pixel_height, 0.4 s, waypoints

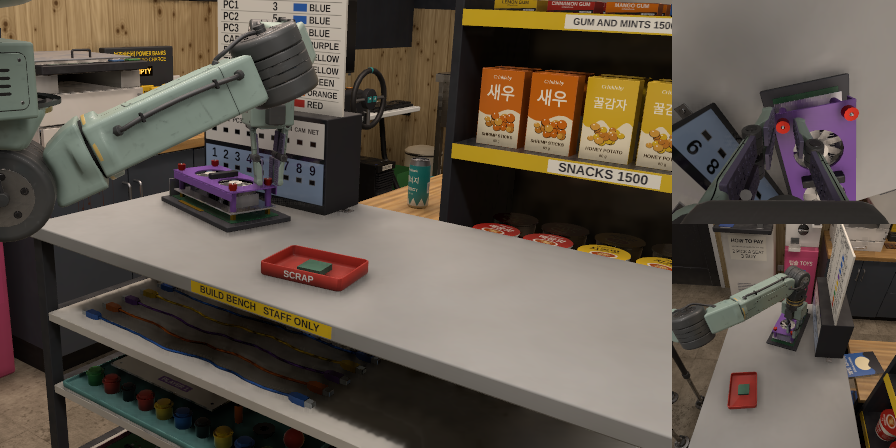R -117 309 1348, 0 100 0, -89 0 -45, 22. Base. Camera 400, 1 29 96, 100 -4 0

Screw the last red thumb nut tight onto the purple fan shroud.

R266174091500451500500 B500500500
